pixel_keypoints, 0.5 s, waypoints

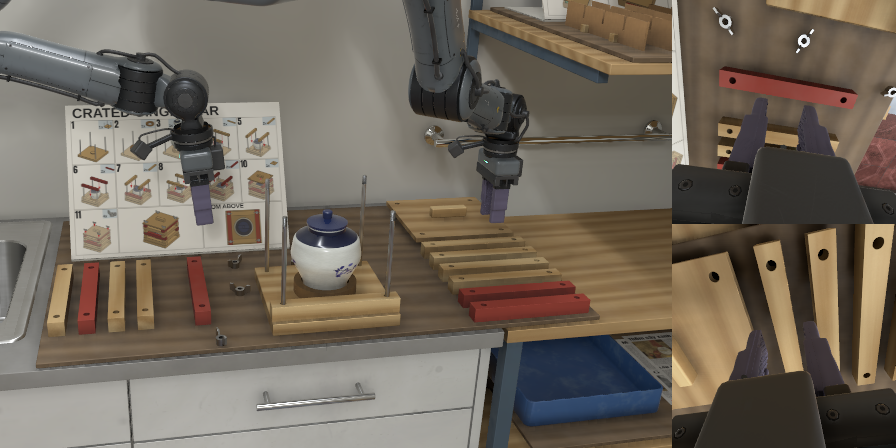R 313 -23 1623, -4 93 38, 22 37 -90, 36. L -228 -19 1392, 6 91 40, 23 38 -90, 31. Base. Camera 680, 4 -92 -38

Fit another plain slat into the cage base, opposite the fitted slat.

R659434514647509514658525514 L358383500 B500500500
